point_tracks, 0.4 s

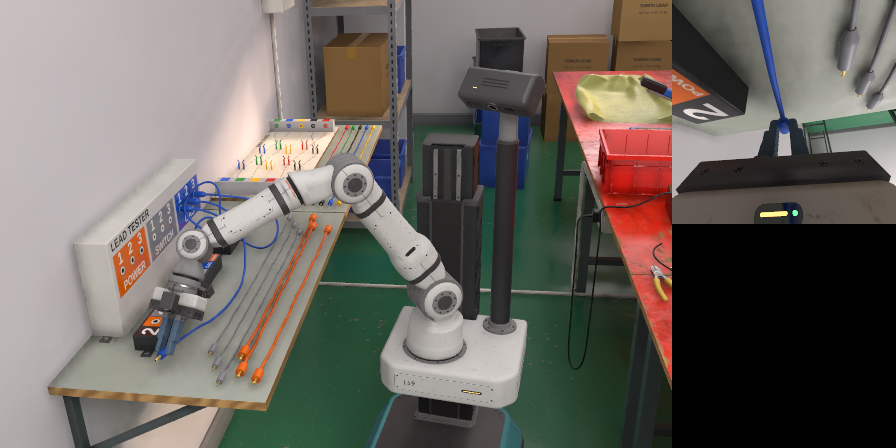R -361 262 1557, -24 95 -21, 91 14 -39, 14. Base. Camera 897, -5 -91 -41
0: (180.4, 292.1, 1.583)
1: (157.7, 345.4, 1.564)
2: (171.0, 348.8, 1.550)
base: (0.000, 0.000, 0.000)

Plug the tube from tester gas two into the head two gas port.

0: (175.6, 236.4, 1.537)
1: (157.5, 291.3, 1.537)
2: (166.8, 293.5, 1.536)
